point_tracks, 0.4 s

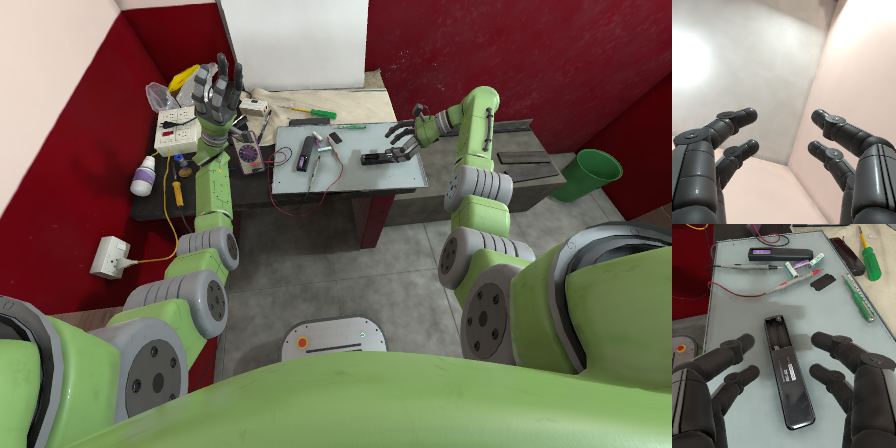R 181 -253 794, -76 22 61, 11 -88 45, 54, tips 18 -36 146, 18 35 146, -18 35 146, -18 -35 146. L -233 -313 501, 45 -51 -73, 17 -75 64, 52, tips 18 34 147, 18 -34 147, -18 -34 147, -18 34 147. Camera 1387, 0 -46 -89
0: (427.3, 128.4, 0.721)
1: (390.6, 153.8, 0.777)
2: (390.7, 137.0, 0.811)
3: (0.018, -0.036, 0.146)
4: (0.018, 0.035, 0.146)
5: (-0.018, 0.035, 0.146)
6: (-0.018, -0.035, 0.146)
10: (215.4, 118.8, 0.588)
11: (229.0, 64.6, 0.524)
12: (212.5, 77.1, 0.478)
13: (0.018, 0.034, 0.147)
14: (0.018, -0.034, 0.147)
15: (-0.018, -0.034, 0.147)
16: (-0.018, 0.034, 0.147)

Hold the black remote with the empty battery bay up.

0: (417.9, 136.2, 0.751)
1: (383.3, 157.6, 0.813)
2: (383.7, 145.8, 0.837)
3: (0.018, -0.030, 0.146)
4: (0.018, 0.031, 0.146)
5: (-0.018, 0.030, 0.146)
6: (-0.018, -0.030, 0.146)
10: (215.4, 118.9, 0.588)
11: (229.0, 64.7, 0.524)
12: (212.5, 77.2, 0.478)
